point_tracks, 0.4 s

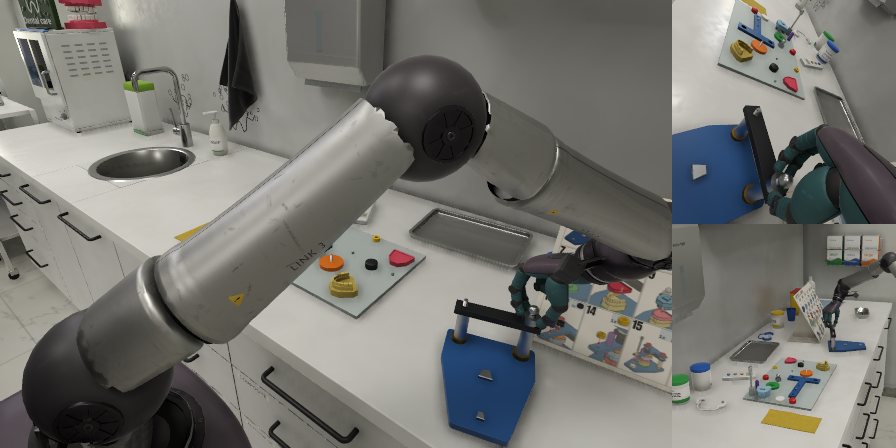R 319 147 652, 1 88 48, -40 -44 81, 20, tips 16 29 123, 23 64 124, 6 65 124, -10 40 63, -21 40 57. Base. Camera 549, -1 -88 -48
0: (550.6, 251.1, 0.594)
1: (542.2, 321.5, 0.635)
2: (522.5, 306.1, 0.668)
3: (0.016, 0.029, 0.123)
4: (0.023, 0.064, 0.124)
5: (0.006, 0.065, 0.124)
6: (-0.010, 0.040, 0.063)
7: (-0.021, 0.040, 0.057)
base: (0.000, 0.000, 0.000)

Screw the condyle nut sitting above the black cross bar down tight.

0: (550.5, 250.6, 0.593)
1: (531.1, 318.1, 0.641)
2: (533.4, 309.0, 0.660)
3: (0.017, 0.038, 0.122)
4: (0.022, 0.060, 0.124)
5: (0.006, 0.061, 0.123)
6: (-0.009, 0.040, 0.059)
7: (-0.021, 0.040, 0.054)
